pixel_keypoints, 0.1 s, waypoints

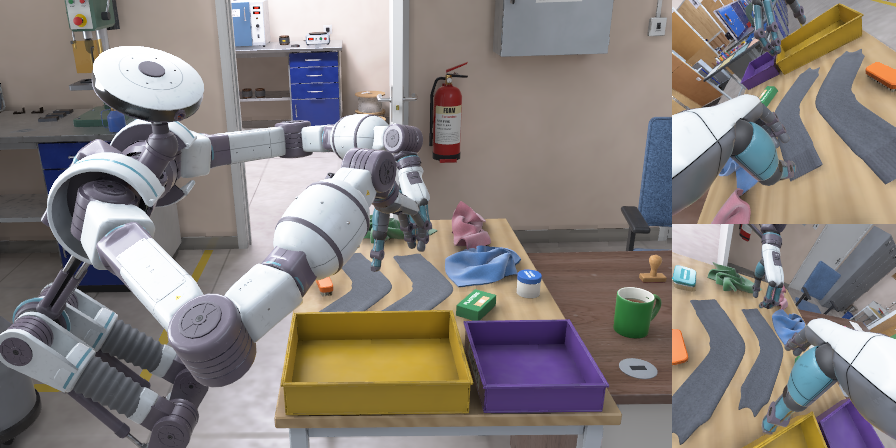R 132 63 1437, 4 93 37, 66 -30 69, 119, tips 21 -14 152, 30 130 154, 6 130 154. L 203 20 1754, 3 93 37, -29 -34 89, 35, tips 22 -30 153, 30 -86 155, 6 -86 154. Base. Camera 757, -3 -93 -37

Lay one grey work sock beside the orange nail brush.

R559472502540563506576534499t500509501i500491501m500490500 L575449501571508499578517503t500501500i500500500m500500500 B500500500
